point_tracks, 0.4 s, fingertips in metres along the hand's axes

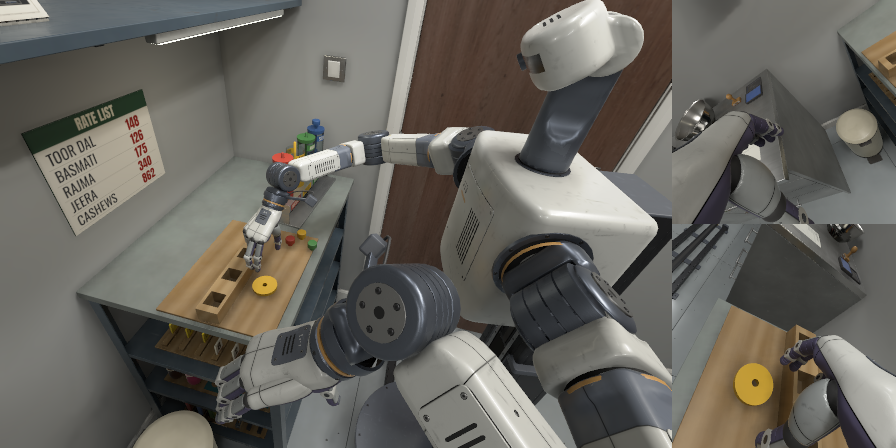R -190 88 908, -7 79 61, -49 51 -71, 82, tips 15 -2 124, 24 95 126, 6 95 126, -10 41 66, -21 39 60. L -62 200 397, -7 79 61, 99 11 -2, 96, tips 15 12 123, 21 -106 124, 4 -106 125, -13 -107 122, -28 -104 102. Base. Camera 1589, 7 -79 -61
0: (262.9, 220.1, 0.835)
1: (277.1, 244.7, 0.944)
2: (253.4, 266.0, 0.872)
3 thumb: (0.015, -0.002, 0.124)
4 index: (0.024, 0.095, 0.126)
5 middle: (0.006, 0.095, 0.126)
6 ring: (-0.010, 0.041, 0.066)
7 little: (-0.021, 0.039, 0.060)
10: (280.0, 330.5, 0.324)
11: (331.2, 395.7, 0.395)
12: (235.3, 384.1, 0.398)
13 thumb: (0.015, 0.012, 0.123)
14 index: (0.021, -0.106, 0.124)
15 middle: (0.004, -0.106, 0.125)
16 ring: (-0.013, -0.107, 0.122)
17 little: (-0.028, -0.104, 0.102)
base: (0.000, 0.000, 0.000)

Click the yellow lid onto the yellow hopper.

0: (260.3, 240.2, 0.834)
1: (273.3, 262.1, 0.944)
2: (251.9, 286.0, 0.869)
3 thumb: (0.015, -0.001, 0.125)
4 index: (0.024, 0.094, 0.126)
5 middle: (0.007, 0.095, 0.125)
7 little: (-0.021, 0.039, 0.059)
